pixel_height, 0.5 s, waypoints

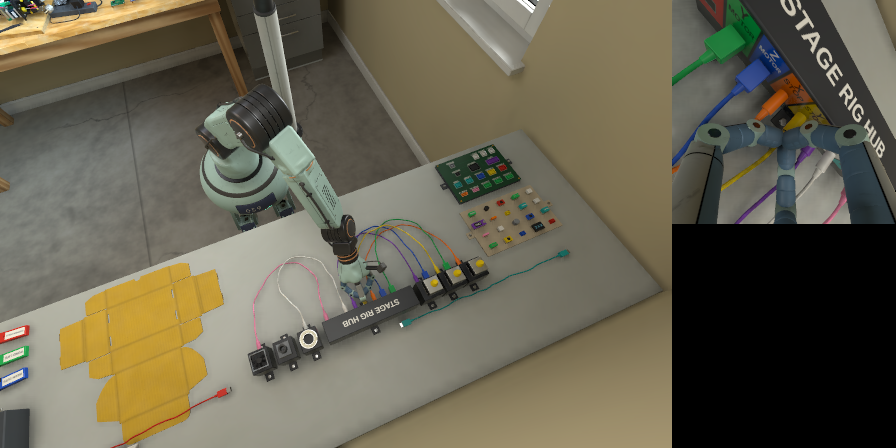R 38 984 235, 26 80 -54, -74 -19 -64, 1, tips 0 -9 132, 5 3 130, -7 7 134. Base. Camera 1019, -4 90 44, 100 4 0

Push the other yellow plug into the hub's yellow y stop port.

R362296035500500500517t500491501i508504502m492501499 B500500500
